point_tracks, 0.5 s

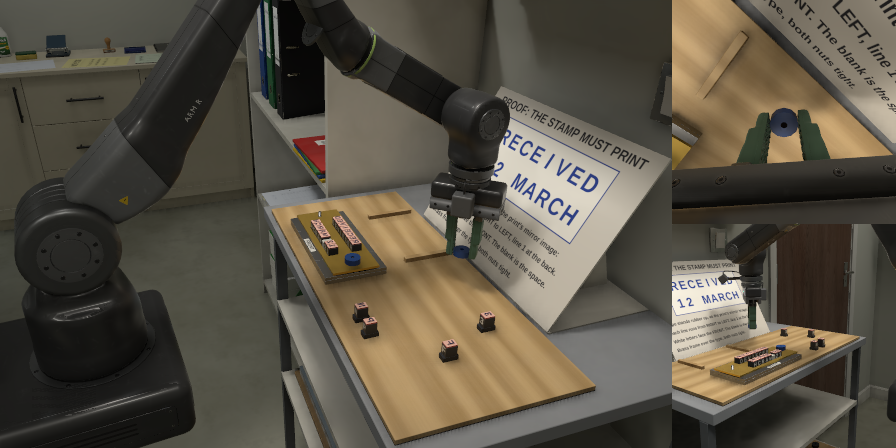R 210 40 969, 0 89 46, 91 19 -37, 27. Base. Camera 554, 0 -89 -46
0: (468.6, 181.1, 0.913)
1: (447.3, 244.3, 0.978)
2: (475.2, 250.2, 0.960)
base: (0.000, 0.000, 0.000)

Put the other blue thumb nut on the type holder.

0: (412.6, 164.6, 0.973)
1: (400.1, 230.3, 1.020)
2: (416.9, 225.6, 1.036)
